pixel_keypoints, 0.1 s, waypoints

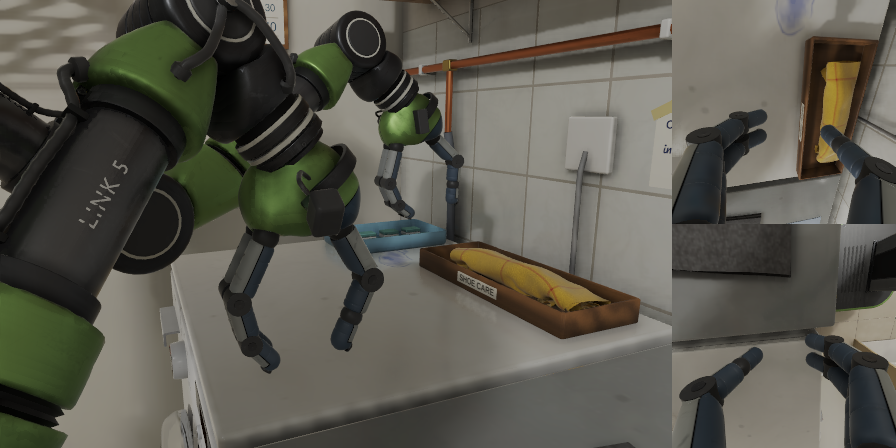R -25 89 396, 1 98 21, -93 8 -35, 45, tips 0 -32 146, 12 31 147, -12 31 147. L 123 -31 727, 18 95 27, 94 -24 24, 57, tips 0 48 145, 12 -26 147, -12 -26 146. Base. Camera 257, -1 -98 -21

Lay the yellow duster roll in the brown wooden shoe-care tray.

done
